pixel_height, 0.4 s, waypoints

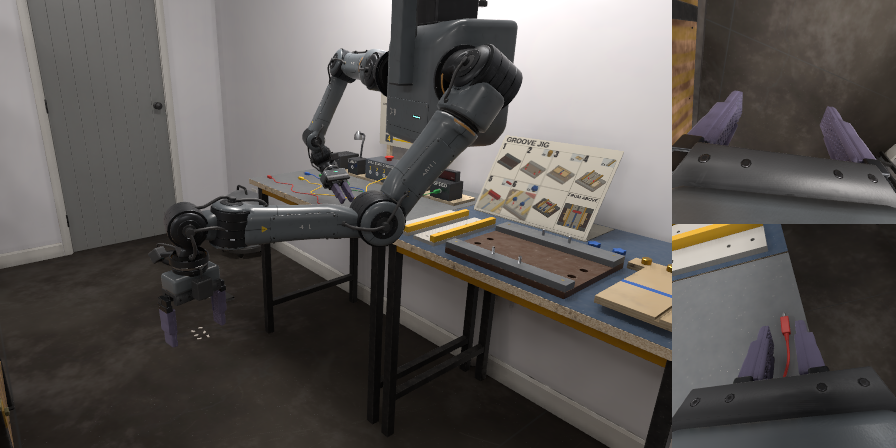R 39 472 1675, 44 60 -67, -83 0 -55, 28. L -266 485 808, -1 100 1, 67 0 74, 94. Base. Camera 527, 0 32 95, 100 0 0

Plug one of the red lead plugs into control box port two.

R351209021500501500500 L195327042 B500500500
